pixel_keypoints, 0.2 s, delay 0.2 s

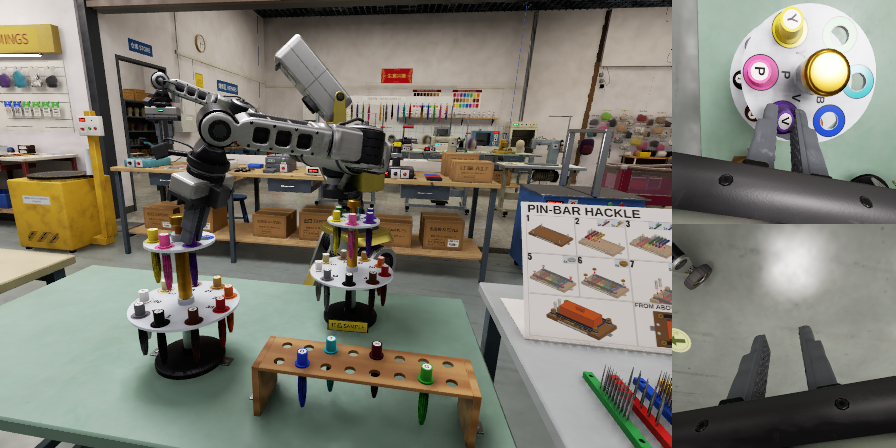R -637 -312 1340, -2 97 26, -99 1 -12, 29. L -265 21 657, -34 87 35, 33 -24 91, 13. Base. Camera 477, 2 -97 -26

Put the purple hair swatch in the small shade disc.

R327325500 L370426500365510511346521488
